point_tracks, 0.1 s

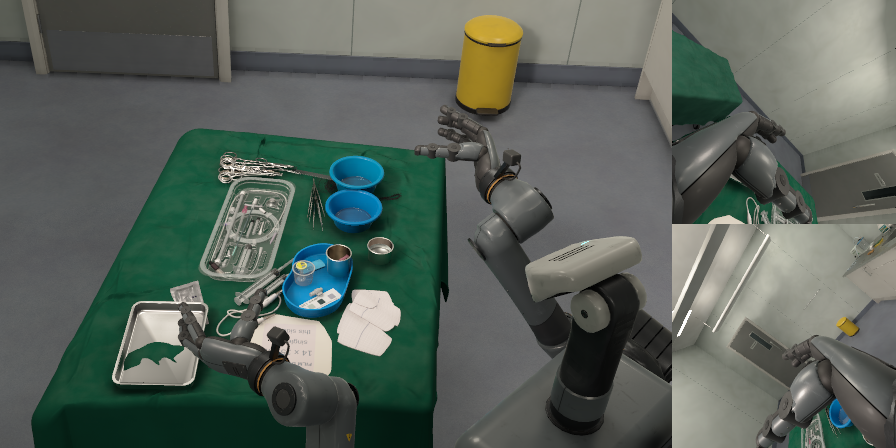R 168 -154 1516, -90 -33 28, 43 -57 71, 96, tips 17 -13 122, 29 106 124, 6 107 125, -18 107 121. L -171 124 1354, -10 -66 75, 96 -25 -9, 96, tips 17 13 122, 29 -106 124, 6 -107 125, -18 -107 121. Camera 1249, 3 -78 -63
0: (501.3, 153.9, 1.483)
1: (421.6, 149.4, 1.475)
2: (445.4, 115.6, 1.557)
3: (0.017, -0.013, 0.122)
4: (0.029, 0.106, 0.124)
5: (0.006, 0.107, 0.125)
6: (-0.018, 0.107, 0.121)
10: (222.7, 366.5, 1.265)
11: (258.6, 295.5, 1.349)
12: (185.6, 314.1, 1.359)
13: (0.017, 0.013, 0.122)
14: (0.029, -0.106, 0.124)
15: (0.006, -0.107, 0.125)
16: (-0.018, -0.107, 0.121)

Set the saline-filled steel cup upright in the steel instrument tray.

hold
